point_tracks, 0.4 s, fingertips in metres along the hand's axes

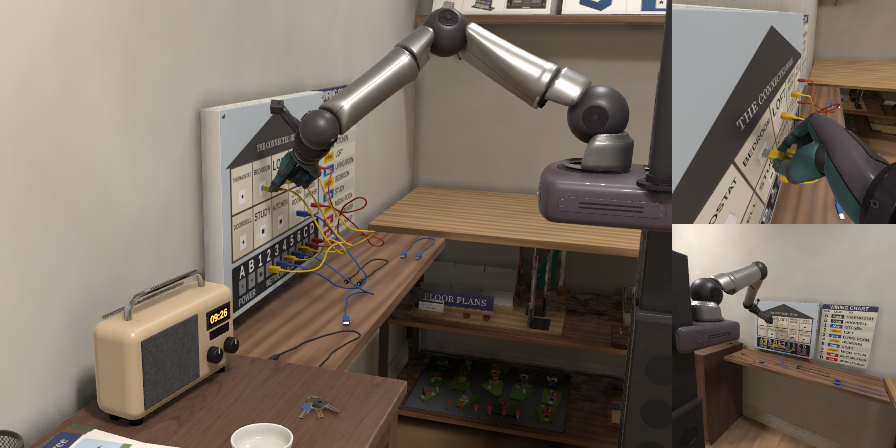R -129 -83 1679, -61 67 42, 34 -26 90, 3, tips 16 35 124, 16 60 126, 7 45 63, -10 43 56, -22 42 50. Base. Camera 624, 1 -97 -24
0: (308.3, 145.3, 1.628)
1: (273.6, 185.9, 1.668)
2: (277.9, 183.6, 1.689)
3 thumb: (0.016, 0.035, 0.124)
4 index: (0.016, 0.060, 0.126)
5 middle: (0.007, 0.045, 0.063)
6 ring: (-0.010, 0.043, 0.056)
7 little: (-0.022, 0.042, 0.050)
base: (0.000, 0.000, 0.000)

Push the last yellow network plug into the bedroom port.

0: (306.0, 145.6, 1.629)
1: (271.6, 186.0, 1.671)
2: (275.4, 184.0, 1.689)
3 thumb: (0.017, 0.046, 0.121)
4 index: (0.017, 0.048, 0.122)
7 little: (-0.021, 0.042, 0.051)
